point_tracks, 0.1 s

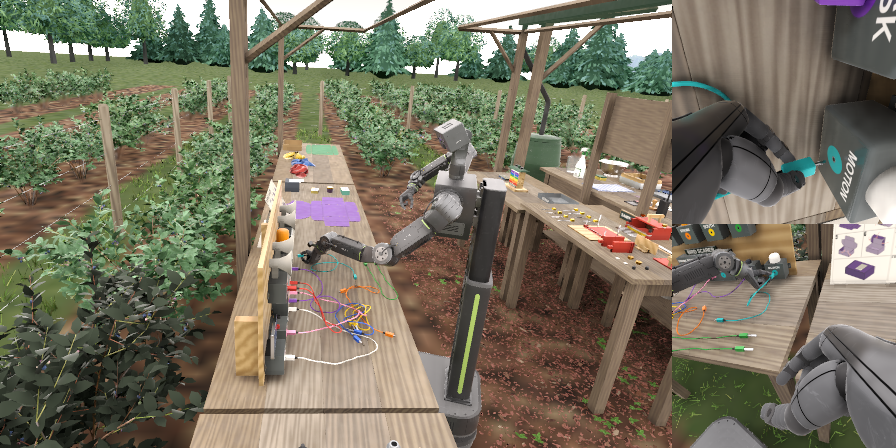R 385 -89 2335, 14 88 -45, -99 14 -2, 11, tips 12 22 105, 13 56 105, 5 37 62, -8 33 56, -17 33 50. L -160 154 2094, -72 -10 69, -4 -98 -19, 1, tips 15 -29 104, 14 -49 105, 6 -37 53, -9 -36 47, -18 -35 42. Base. Camera 1739, 5 -93 -35
0: (402.2, 187.5, 2.389)
1: (409.7, 206.0, 2.335)
2: (403.9, 206.8, 2.334)
3: (0.012, 0.022, 0.105)
4: (0.013, 0.056, 0.105)
5: (0.005, 0.037, 0.062)
6: (-0.008, 0.033, 0.056)
7: (-0.017, 0.033, 0.050)
10: (319.0, 258.9, 2.012)
11: (301.5, 252.8, 2.092)
12: (301.8, 257.1, 2.096)
13: (0.015, -0.029, 0.104)
14: (0.014, -0.049, 0.105)
15: (0.006, -0.037, 0.053)
16: (-0.009, -0.036, 0.047)
17: (-0.018, -0.035, 0.042)
base: (0.000, 0.000, 0.000)

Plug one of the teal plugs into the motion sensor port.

3: (0.013, 0.022, 0.104)
4: (0.013, 0.057, 0.105)
5: (0.005, 0.036, 0.062)
7: (-0.018, 0.033, 0.050)
10: (317.9, 260.5, 2.012)
11: (300.6, 253.2, 2.091)
12: (300.5, 257.3, 2.095)
13: (0.016, -0.047, 0.097)
14: (0.016, -0.031, 0.097)
16: (-0.009, -0.036, 0.046)
